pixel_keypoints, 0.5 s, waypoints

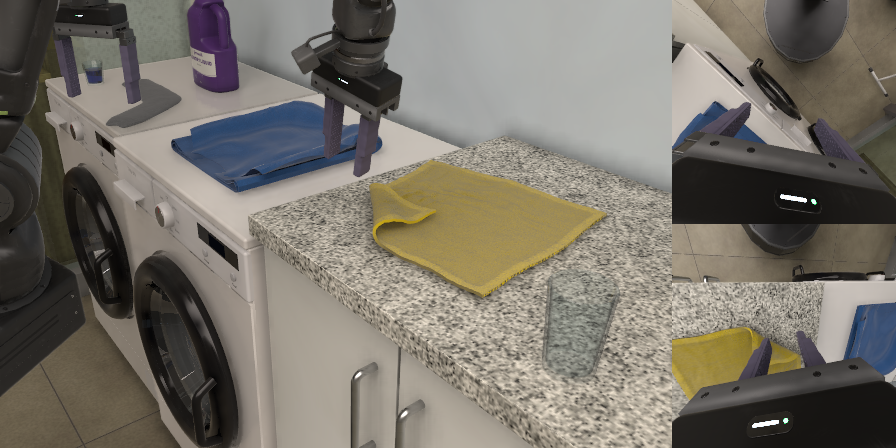R 15 -93 930, -8 73 68, -74 -50 45, 44. L -395 -224 1138, 1 89 46, -94 -15 30, 110. Camera 1361, -1 -89 -46

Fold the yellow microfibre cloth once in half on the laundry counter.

R616359512604467530581418528 L256194500
